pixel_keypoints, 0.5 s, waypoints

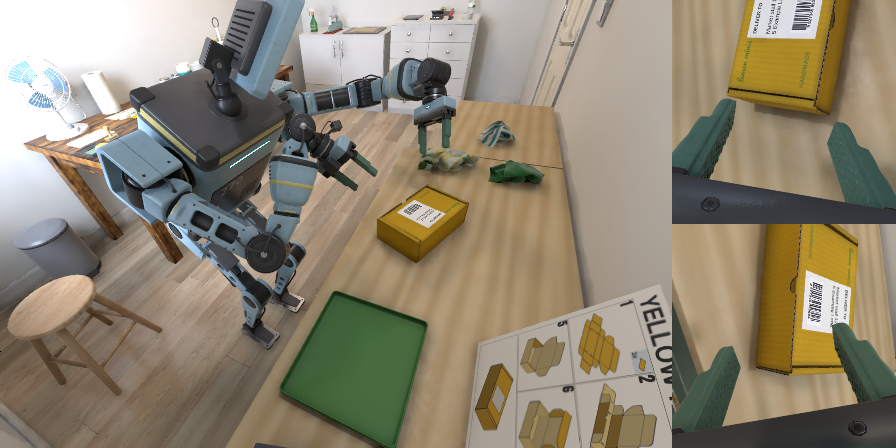R 72 -121 808, 78 53 34, 57 -38 -73, 70. L 277 -219 853, 0 100 -1, -52 1 85, 70. Base. Camera 594, -7 -75 -66

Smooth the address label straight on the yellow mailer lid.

R490391496514443497536419497 L596320500584388500609378500 B500500500
